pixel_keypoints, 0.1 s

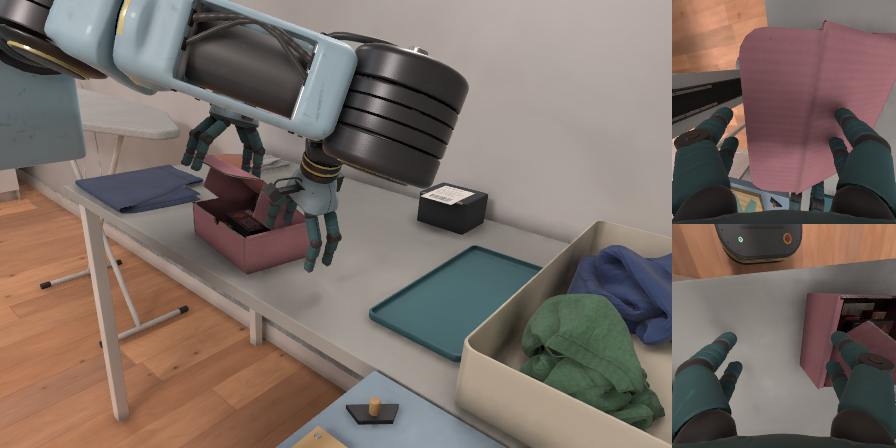R -63 25 790, -27 76 59, -61 -61 51, 98, tips 19 -57 131, 19 57 131, -19 57 131, -19 -57 131. L -205 -105 859, -27 95 17, 70 6 71, 106, tips 19 61 131, 19 -61 131, -19 -61 131, -19 62 131. Base. Camera 404, 5 -93 -38

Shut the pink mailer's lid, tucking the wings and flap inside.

R478434501482558499441489502t500500501i500500500m500500500r500500500 L402315501414420498357405503t500500501i500500500r500500499 B500500500
